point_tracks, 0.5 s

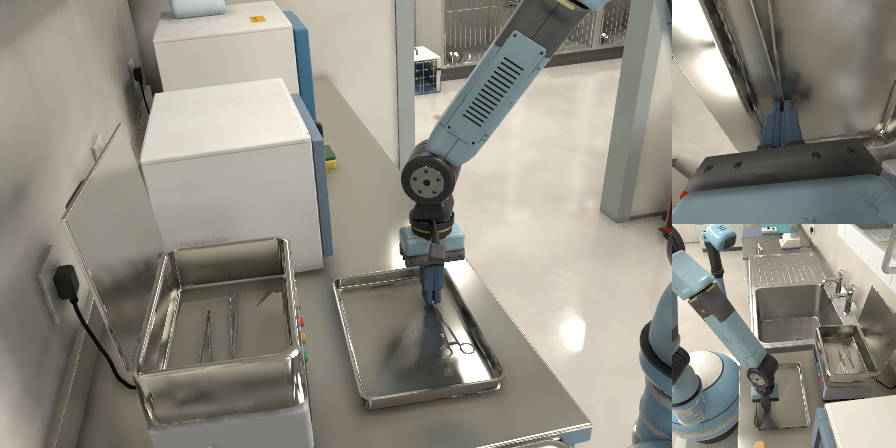R 160 117 1020, 7 88 47, -99 13 -9, 3. Camera 623, -7 -88 -48
0: (430.6, 230.2, 0.963)
1: (437.2, 291.6, 1.021)
2: (423.6, 293.6, 1.019)

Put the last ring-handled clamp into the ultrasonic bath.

0: (430.8, 200.6, 0.938)
1: (436.6, 265.5, 0.996)
2: (424.4, 267.2, 0.994)
